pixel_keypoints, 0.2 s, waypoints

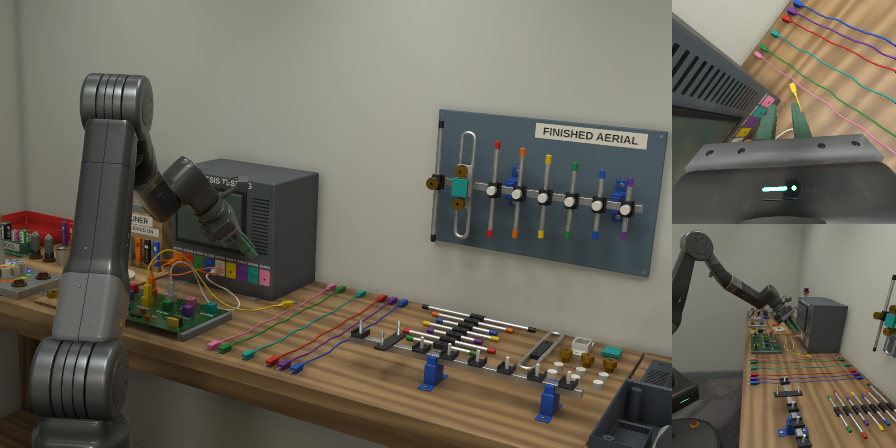R -184 57 1868, 53 65 55, 26 49 -83, 21. Base. Camera 644, 4 -97 -24

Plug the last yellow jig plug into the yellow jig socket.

R395504511425555509432562509 B500500500
